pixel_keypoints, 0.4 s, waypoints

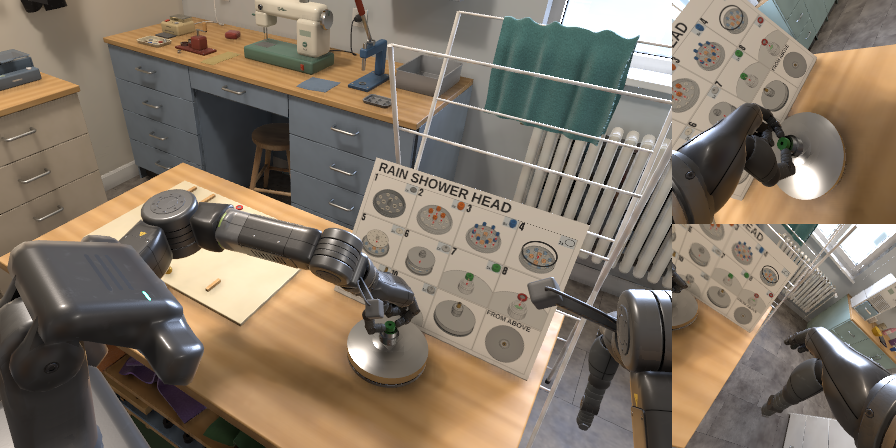R 314 193 597, -4 81 58, 55 -47 69, 96, tips 15 -12 123, 21 106 124, 4 106 125, -13 107 122, -28 104 102. L 98 193 904, -2 80 60, -92 21 -32, 9, tips 17 -29 107, 18 -63 108, 6 -44 67, -10 -41 59, -21 -41 54. Base. Camera 748, 3 -81 -58

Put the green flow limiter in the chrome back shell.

R794631500746788500764689500 L558583500542660498562650503t500509500i499490500m500501505r500502503l500502503 B500500500
